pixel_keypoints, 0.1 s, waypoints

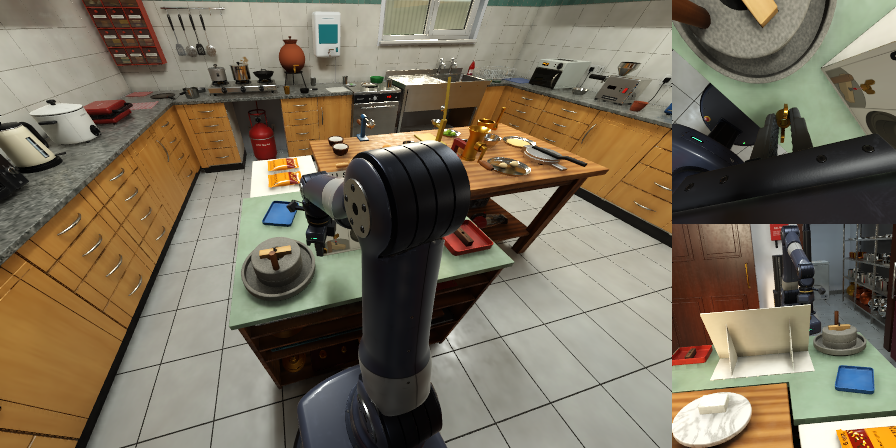R -46 77 685, 0 74 68, 17 -67 72, 18. Base. Head -20 42. Camera 656, 0 -74 -67

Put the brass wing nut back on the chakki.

R464485497468533507468525489 B500500500 E501500
